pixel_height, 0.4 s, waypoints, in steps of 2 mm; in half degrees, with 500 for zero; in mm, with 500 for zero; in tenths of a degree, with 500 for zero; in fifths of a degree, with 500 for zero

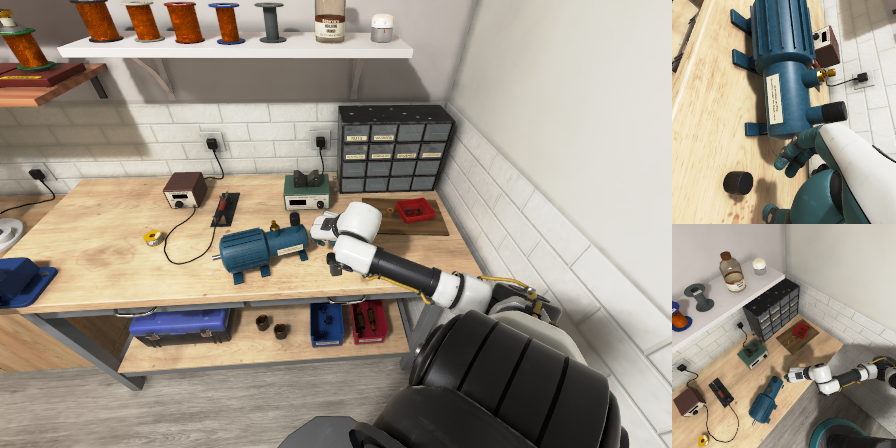R -1 563 525, 21 89 41, -90 2 43, 36, tips 15 21 124, 24 72 125, 6 72 125, -10 40 66, -21 39 60. Base. Head -46 42. Camera 1465, 1 68 73, 100 -2 0

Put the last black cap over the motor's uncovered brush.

R330256421497483504499t500500500i500500500m500500500r500500500l500500500 B500500500
